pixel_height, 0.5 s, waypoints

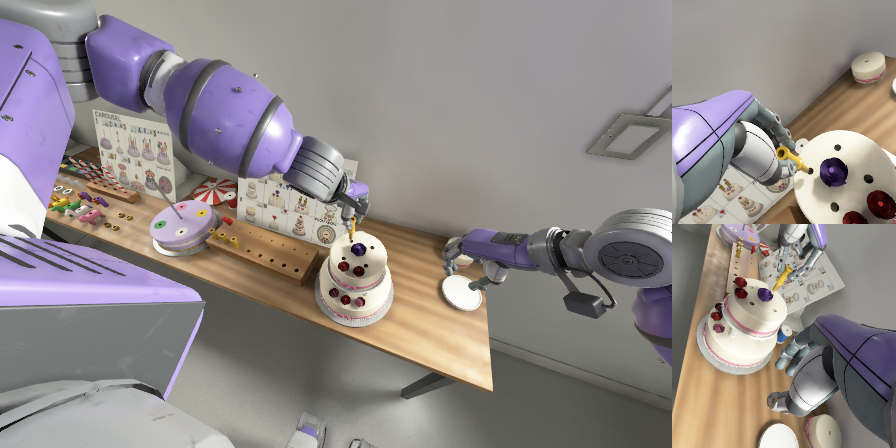R 246 391 215, -1 100 0, -64 0 77, 30, tips 15 24 125, 23 69 125, 6 70 125, -10 40 66. L 37 379 348, 0 100 0, -53 0 -85, 10, tips 15 -35 124, 24 -59 125, 6 -60 125, -11 -43 56. Base. Head 20 48. Camera 635, 0 74 67, 100 0 0

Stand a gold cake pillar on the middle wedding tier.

R462275245500501500499t500500500i500499500m500500500r500499500 L352222252500500499490t501490497i499505498m500504498r500500500 B500500500
